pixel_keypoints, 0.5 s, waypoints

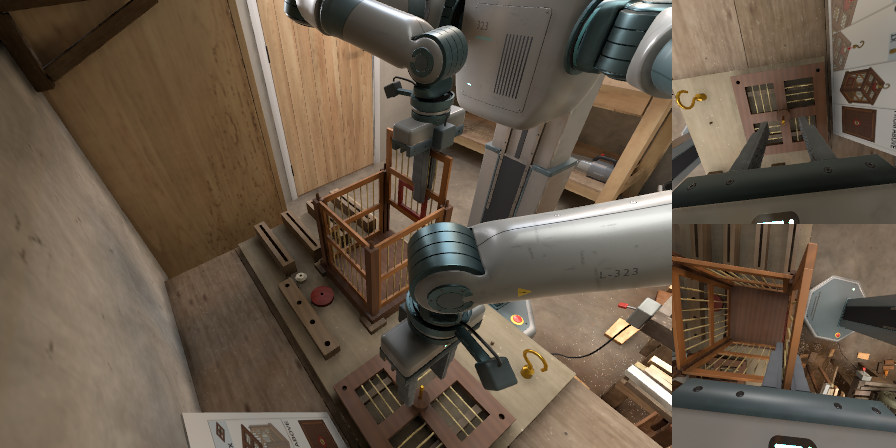R 177 -61 648, 10 75 65, 84 -42 36, 6. L 131 238 476, 9 76 65, -83 41 -37, 56. Base. Camera 623, -9 -75 -65

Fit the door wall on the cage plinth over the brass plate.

R586439607578508596584503592 L593672500 B500500500
